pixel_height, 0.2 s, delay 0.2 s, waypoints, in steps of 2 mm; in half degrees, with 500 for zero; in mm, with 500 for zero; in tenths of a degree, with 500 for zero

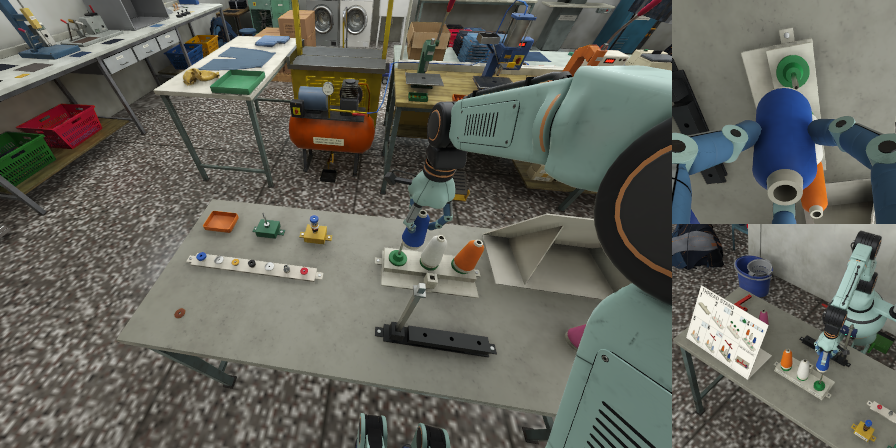R 206 458 401, 1 100 0, 75 -1 66, 39, tips 0 -27 146, 25 14 146, -24 14 146. Base. Camera 1483, 0 76 65, 100 0 0

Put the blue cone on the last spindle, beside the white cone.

R411217509500499500486t500509496i487492495m512493495 B500500500
